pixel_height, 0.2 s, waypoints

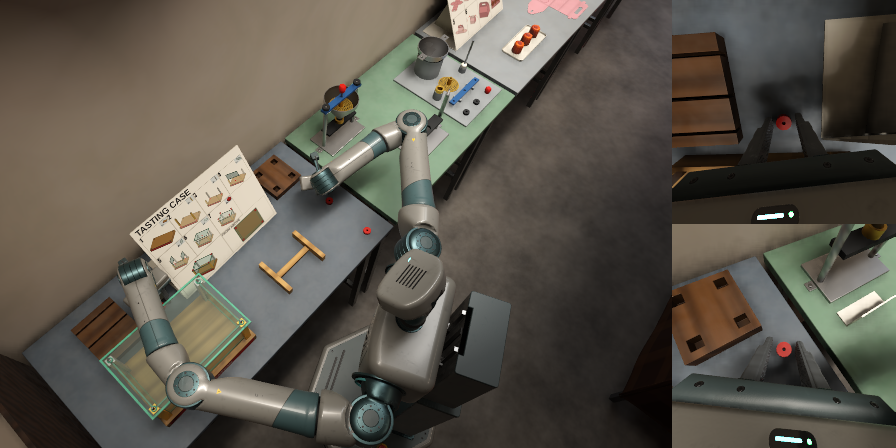R 8 1419 961, -11 83 55, 98 0 19, 42. L -464 1424 475, 0 100 -1, 57 1 82, 42. Base. Camera 1437, 5 87 48, 100 -6 0

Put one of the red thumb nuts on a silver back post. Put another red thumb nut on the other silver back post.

R314181018500500500460 L160305014500500500460 B500500500
